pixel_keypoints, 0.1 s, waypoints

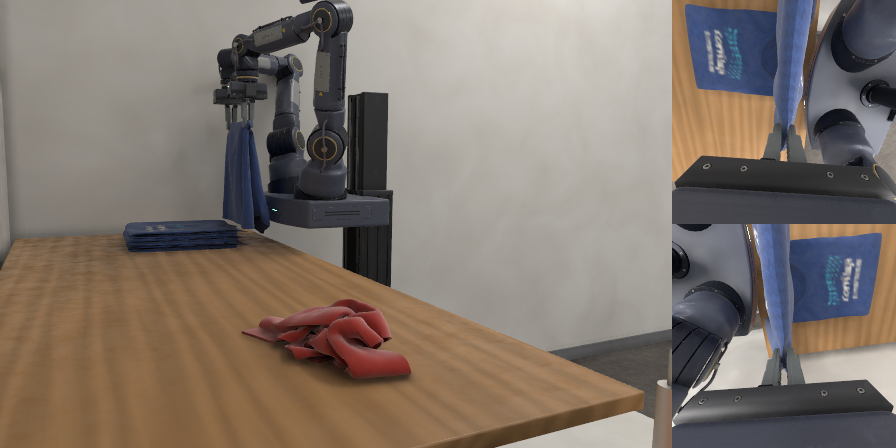R -354 -330 1960, -1 99 12, -93 3 -38, 7. L -265 -302 1743, -1 99 12, 93 -4 38, 7. Base. Camera 1086, 1 -99 -12

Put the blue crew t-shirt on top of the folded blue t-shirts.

R383304493387359493379358493 L398294493402354491396354493 B500499500
